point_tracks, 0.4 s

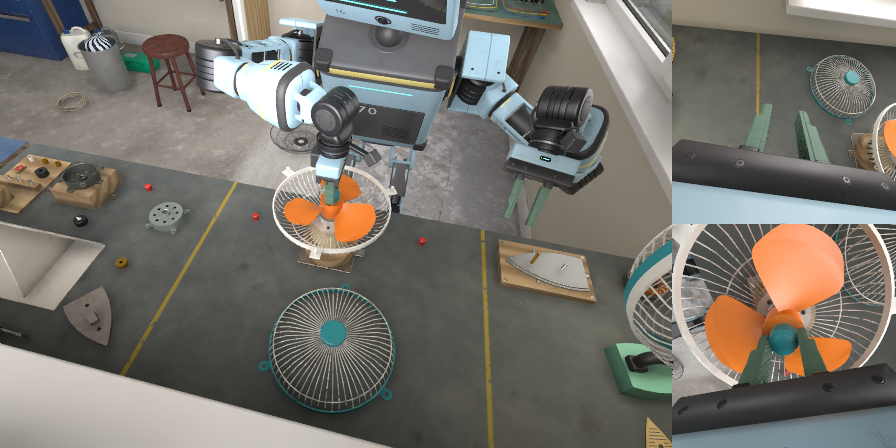R -9 -71 841, -4 65 76, -22 73 -65, 32. L 339 -15 690, -33 94 11, -91 -35 25, 30. Base. Camera 797, 4 -65 -76
0: (332.8, 148.9, 0.750)
1: (333.4, 184.0, 0.858)
2: (328.1, 199.7, 0.824)
10: (543.7, 152.8, 0.677)
11: (504.7, 210.4, 0.696)
12: (532.2, 219.6, 0.684)
base: (0.000, 0.000, 0.000)

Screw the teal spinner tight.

0: (334.5, 149.4, 0.750)
1: (340.5, 189.2, 0.848)
2: (324.3, 195.4, 0.833)
10: (543.9, 153.0, 0.677)
11: (504.8, 210.6, 0.696)
12: (532.4, 219.8, 0.684)
